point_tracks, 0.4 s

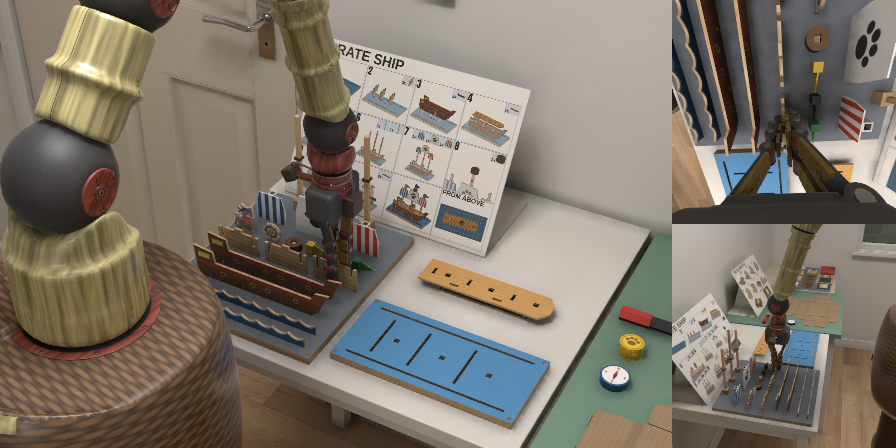R -2 74 1877, 2 81 59, 51 -52 69, 3. Base. Camera 1207, -2 -81 -59
0: (332.2, 208.9, 1.806)
1: (330.4, 271.0, 1.869)
2: (337.4, 263.5, 1.885)
base: (0.000, 0.000, 0.000)

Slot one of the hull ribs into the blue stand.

0: (339.6, 180.6, 1.760)
1: (338.0, 245.2, 1.822)
2: (343.5, 238.6, 1.837)
